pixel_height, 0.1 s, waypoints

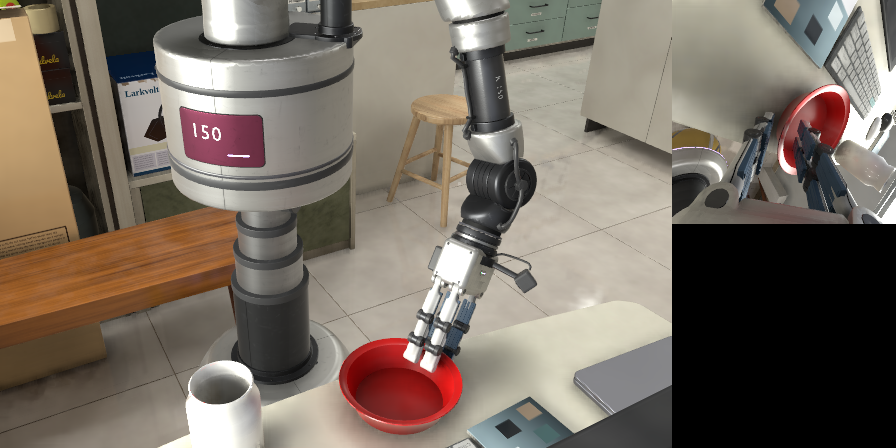R 133 626 714, -36 83 -42, -55 -55 -63, 36. Camera 663, 0 51 86, 100 0 0

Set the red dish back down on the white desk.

R446307097500500501500
